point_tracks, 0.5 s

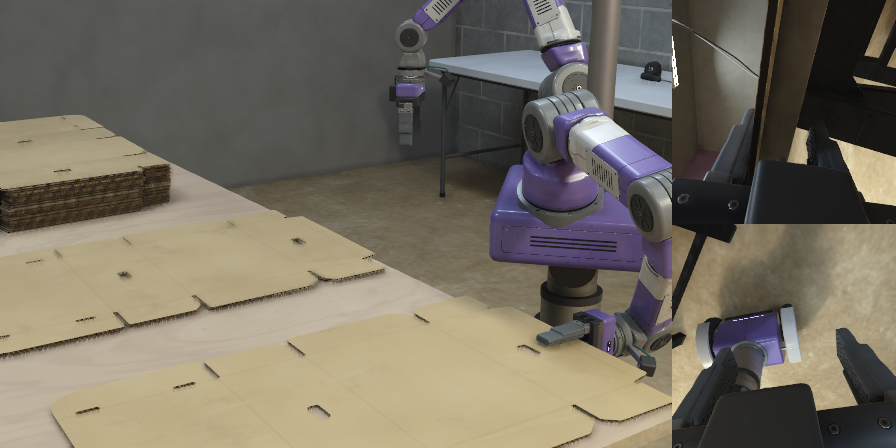R 169 -202 2199, 1 95 30, 26 -29 92, 94. L 331 207 1517, -86 16 -48, 1 95 30, 48. Camera 637, -1 -95 -30
0: (409.8, 81.5, 2.163)
1: (404.3, 139.5, 2.147)
2: (413.9, 129.2, 2.252)
10: (601.8, 338.4, 1.575)
11: (544.8, 374.6, 1.527)
12: (547.2, 335.1, 1.507)

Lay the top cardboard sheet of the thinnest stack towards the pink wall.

0: (409.6, 81.4, 2.163)
1: (404.2, 139.5, 2.146)
2: (413.8, 129.1, 2.251)
10: (578.6, 345.4, 1.550)
11: (519.8, 382.0, 1.502)
12: (521.8, 342.7, 1.482)
